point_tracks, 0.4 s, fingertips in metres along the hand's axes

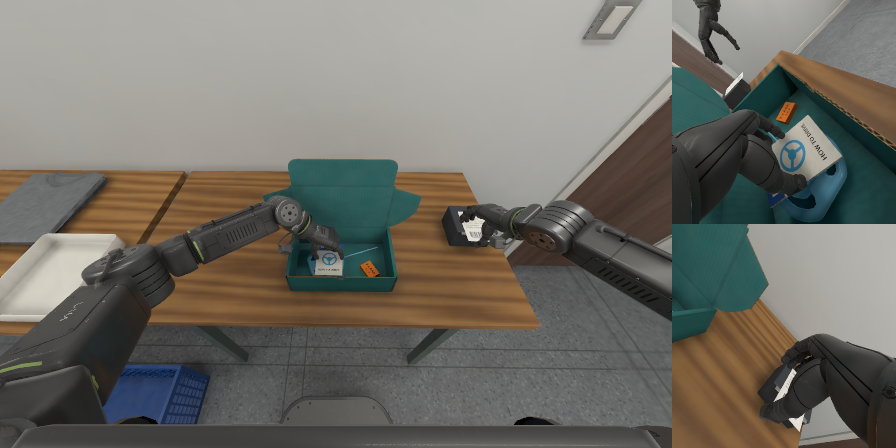R 338 19 604, -2 53 85, -18 -84 52, 60, tips 13 3 105, 18 75 105, 4 75 105, -10 76 102, -22 75 92. L -23 92 686, 2 64 77, -100 0 2, 38, tips 14 -8 104, 14 -80 106, 5 -38 53, -8 -36 47, -18 -35 43. Base. Head 0 50. Camera 639, 0 -64 -77
0: (498.9, 201.4, 0.502)
1: (477.9, 244.5, 0.583)
2: (463.0, 217.2, 0.625)
3 thumb: (0.013, 0.003, 0.105)
4 index: (0.018, 0.075, 0.105)
5 middle: (0.004, 0.075, 0.105)
6 ring: (-0.010, 0.076, 0.102)
7 little: (-0.022, 0.075, 0.092)
10: (324.8, 229.1, 0.594)
11: (316.7, 255.3, 0.686)
12: (337.0, 255.3, 0.685)
13 thumb: (0.014, -0.008, 0.104)
14 index: (0.014, -0.080, 0.106)
15 middle: (0.005, -0.038, 0.053)
16 ring: (-0.008, -0.036, 0.047)
17 little: (-0.018, -0.035, 0.043)
base: (0.000, 0.000, 0.000)
head: (0.001, 0.874)

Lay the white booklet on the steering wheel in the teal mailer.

0: (498.7, 201.3, 0.502)
1: (477.8, 244.5, 0.584)
2: (462.9, 217.1, 0.625)
3 thumb: (0.012, 0.002, 0.105)
4 index: (0.017, 0.075, 0.105)
7 little: (-0.023, 0.077, 0.091)
10: (324.7, 229.4, 0.595)
11: (312.8, 255.6, 0.688)
12: (340.9, 255.6, 0.686)
13 thumb: (0.013, 0.011, 0.103)
14 index: (0.013, -0.088, 0.104)
15 middle: (0.005, -0.037, 0.058)
16 ring: (-0.008, -0.034, 0.051)
17 little: (-0.018, -0.034, 0.046)
